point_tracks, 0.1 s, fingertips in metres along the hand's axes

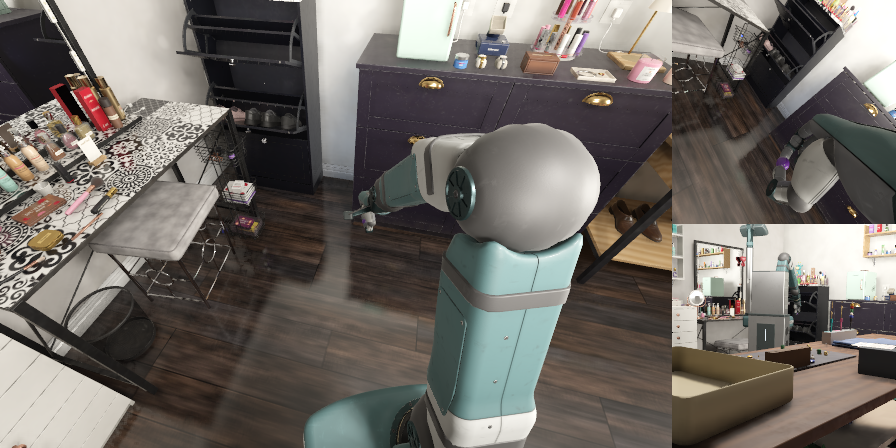R 82 -1 812, 0 69 73, -11 -72 68, 5, tips 18 30 107, 19 56 108, 7 44 67. Base. Head -8 47. Camera 1465, 0 -69 -73
0: (368.4, 189.0, 0.725)
1: (365.7, 225.9, 0.803)
2: (364.0, 219.2, 0.821)
3 thumb: (0.018, 0.030, 0.107)
4 index: (0.019, 0.056, 0.108)
5 middle: (0.007, 0.044, 0.067)
base: (0.000, 0.000, 0.000)
head: (-0.140, 0.812)

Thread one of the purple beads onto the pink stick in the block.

0: (369.1, 182.6, 0.710)
1: (366.1, 220.4, 0.790)
2: (364.6, 214.5, 0.805)
3 thumb: (0.018, 0.031, 0.106)
4 index: (0.019, 0.053, 0.107)
